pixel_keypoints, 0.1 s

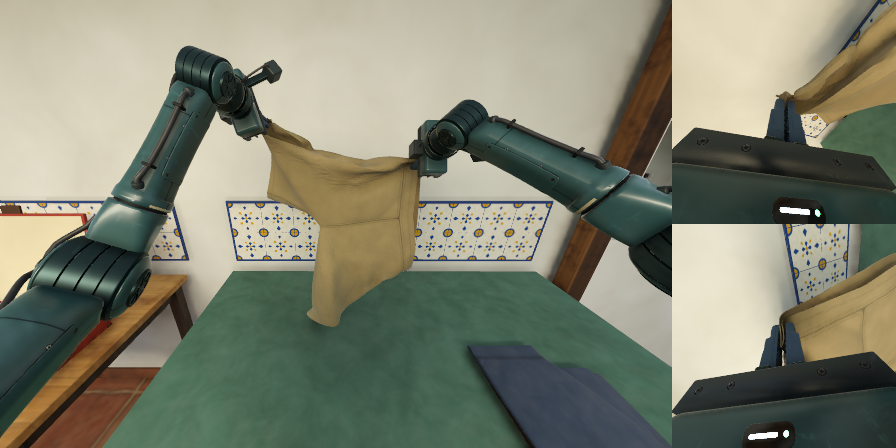R 206 -157 591, -2 4 100, -2 100 -4, 7. L -173 -239 538, 6 -12 99, 31 95 10, 3. Base. Head 0 22. Camera 1420, 0 -93 -38

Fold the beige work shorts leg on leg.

R599382498578399499578418499 L401317499427351498424342500 B500500500 E500501
